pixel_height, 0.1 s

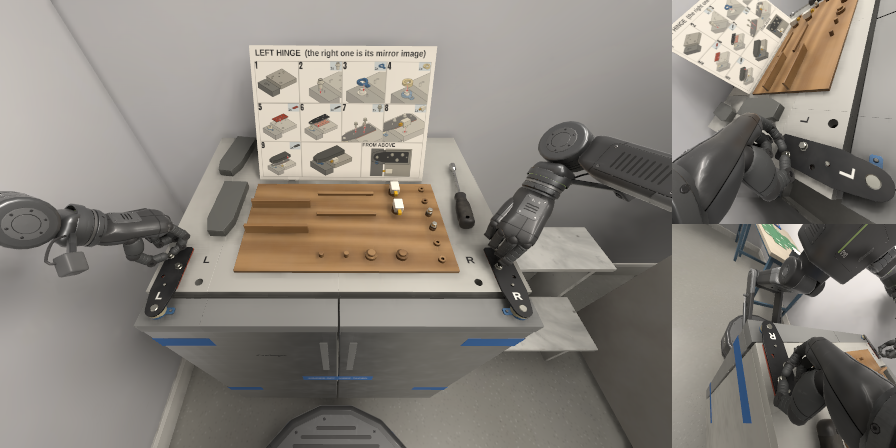R 338 457 305, -3 100 -4, -65 -5 -76, 0, tips 17 35 106, 19 56 108, 7 44 64, -10 41 58, -21 40 52. L -332 458 308, 3 100 2, -68 4 -73, 0, tips 18 -36 105, 20 -56 108, 6 -44 64, -10 -42 57, -22 -42 52. Base. Head 0 43. Camera 465, 0 76 65, 100 0 0

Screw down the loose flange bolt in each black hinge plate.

R503256007501540500501t501508496i502491495m500501499r500501499l500501499 L172255007500541500500t500492496i501510494m500500500r500499499l500500499 B500500500
